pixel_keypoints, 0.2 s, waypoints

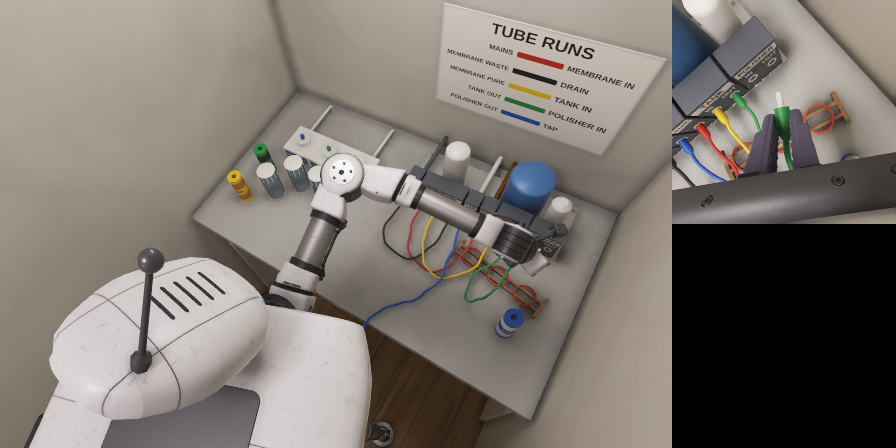R 468 74 1011, 54 17 82, 48 74 -47, 13. Base. Camera 1993, -15 -46 -87

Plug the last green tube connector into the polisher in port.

R685537545686536543693543550 B500500500
